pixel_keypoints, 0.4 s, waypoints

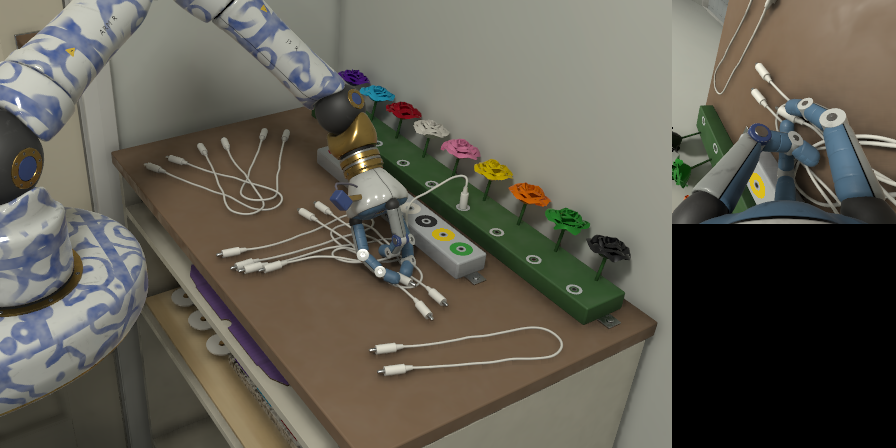R 95 66 1210, 35 93 -12, -39 26 88, 22, tips 0 29 102, 15 2 147, -8 9 144. Base. Camera 1585, 4 -83 -55

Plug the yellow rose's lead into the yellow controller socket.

R535449498574560495558571501t500500500i500505501m492501501 B500500500
